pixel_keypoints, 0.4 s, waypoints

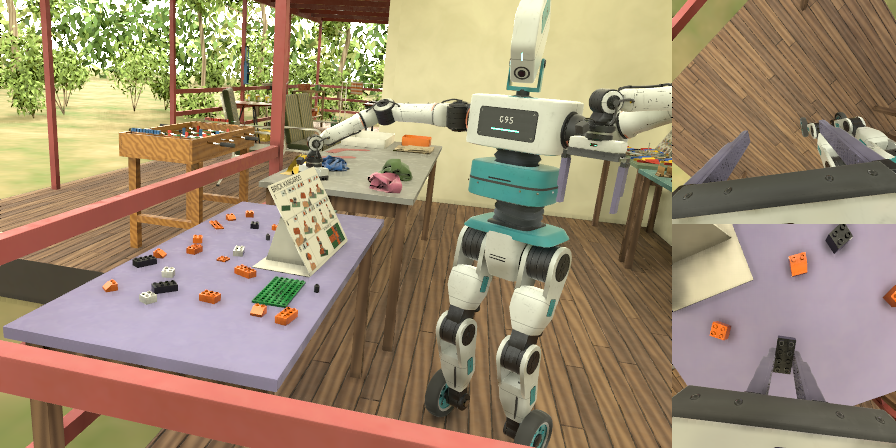R -100 -69 2300, -7 96 27, -70 -24 67, 30. L 649 -55 1480, -7 96 26, -69 -24 68, 128. Base. Camera 618, 7 -96 -26

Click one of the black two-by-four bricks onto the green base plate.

R476429500476474504472472495 L756400499720460499776477499 B554500500
